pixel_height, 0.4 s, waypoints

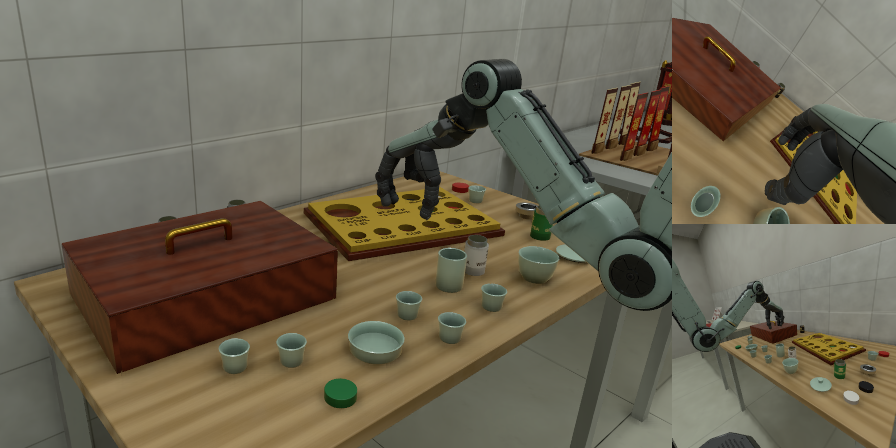R 140 376 979, -1 100 1, -69 -2 73, 64, tips 20 15 149, 31 97 150, 8 98 150, -13 48 80. Base. Camera 555, 1 40 92, 100 -3 0

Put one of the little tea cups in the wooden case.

R410279070501500500496t500502500i500499500m500498500r500500500
